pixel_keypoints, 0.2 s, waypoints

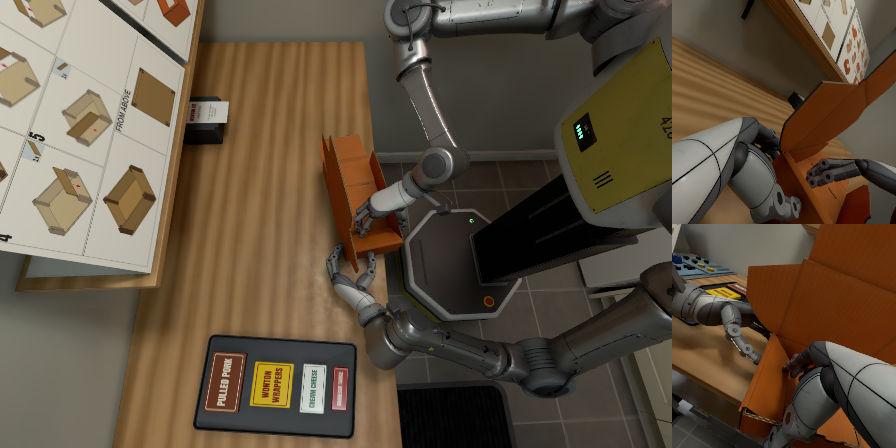R 122 14 799, 5 57 82, -100 8 1, 91, tips 10 1 135, 24 107 136, 6 109 136, -12 107 132. L 50 72 771, 23 -75 62, 97 17 -16, 58, tips 13 -15 134, 24 -90 135, 7 -89 135, -12 -95 131. Base. Camera 814, 3 -34 -94

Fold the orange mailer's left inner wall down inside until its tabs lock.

R547465506569504503523511508t499497499i500501500m500501499r500498500 L509605501533545501505537500t500501500i501501500m500501500r500500500 B500500500
